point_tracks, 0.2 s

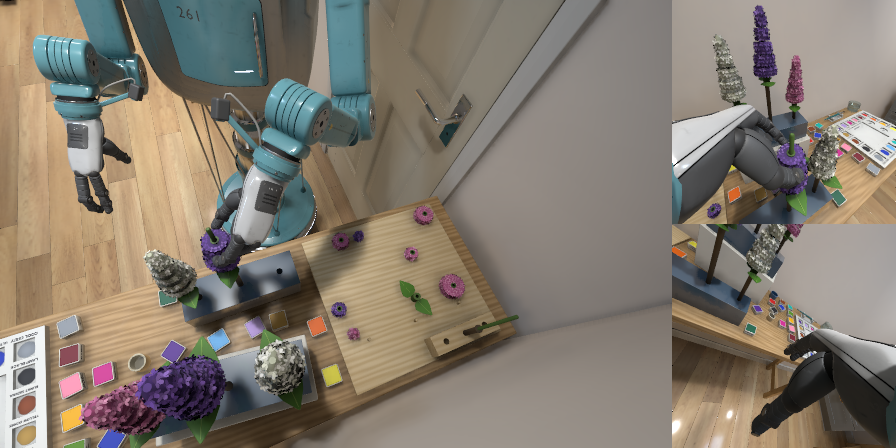R -442 -83 653, -10 44 89, -7 89 -45, 96, tips 15 -12 123, 21 106 124, 4 106 125. L -175 26 485, -70 42 58, -19 -89 42, 27, tips 15 -18 124, 15 -74 125, 6 -45 63. Base. Camera 761, 10 -44 -89
0: (78.2, 142.0, 0.546)
1: (124.9, 158.4, 0.679)
2: (103.3, 206.8, 0.628)
3: (0.015, -0.012, 0.123)
4: (0.021, 0.106, 0.124)
5: (0.004, 0.106, 0.125)
10: (263.6, 204.0, 0.416)
11: (216.9, 226.7, 0.495)
12: (218.1, 255.3, 0.475)
13: (0.015, -0.018, 0.124)
14: (0.015, -0.074, 0.125)
15: (0.006, -0.045, 0.063)
base: (0.000, 0.000, 0.000)

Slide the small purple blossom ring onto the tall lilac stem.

0: (78.2, 142.0, 0.546)
1: (124.9, 158.3, 0.679)
2: (103.3, 206.7, 0.628)
10: (263.5, 203.9, 0.416)
11: (216.8, 226.2, 0.495)
12: (218.0, 255.6, 0.475)
13: (0.015, -0.017, 0.124)
14: (0.015, -0.076, 0.125)
15: (0.006, -0.044, 0.069)
